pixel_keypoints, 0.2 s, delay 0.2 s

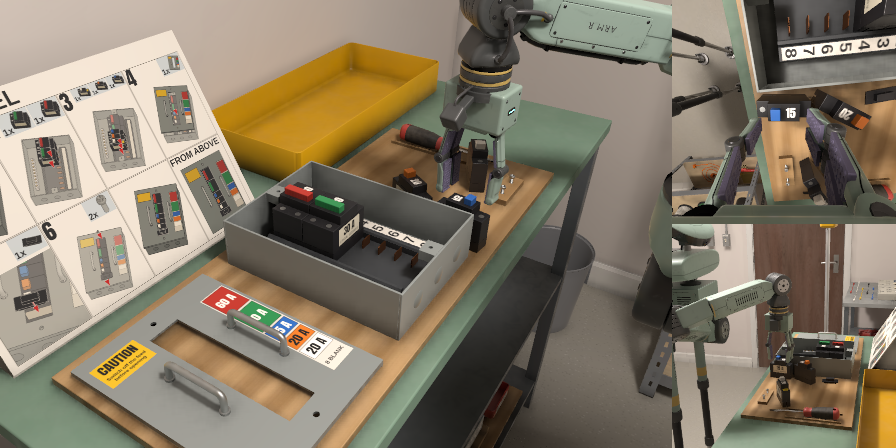R 187 -57 878, 0 83 56, -77 -36 53, 56. Base. Camera 548, 0 -83 -56

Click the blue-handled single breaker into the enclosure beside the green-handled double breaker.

R642335511
